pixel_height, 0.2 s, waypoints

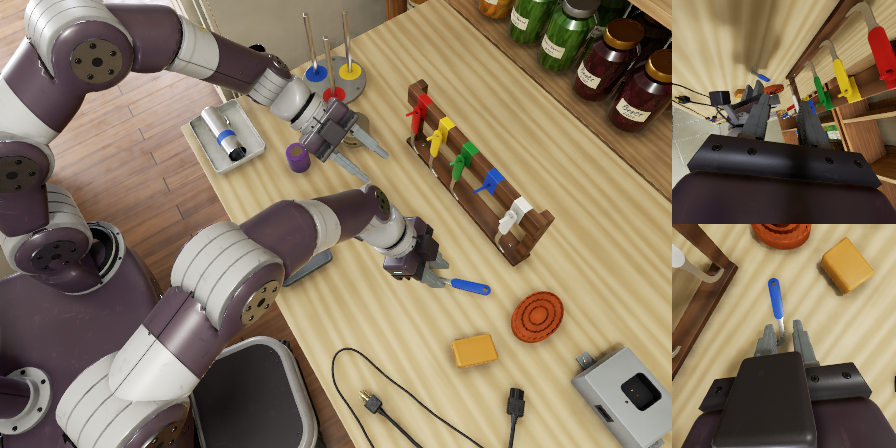R 105 780 275, 55 82 -17, -30 0 -96, 26. L -4 665 438, 71 62 -34, 66 -40 63, 40. Camera 831, -9 89 44, 100 10 0

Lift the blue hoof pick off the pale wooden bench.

R436272051500500500500 L365162168529526496500
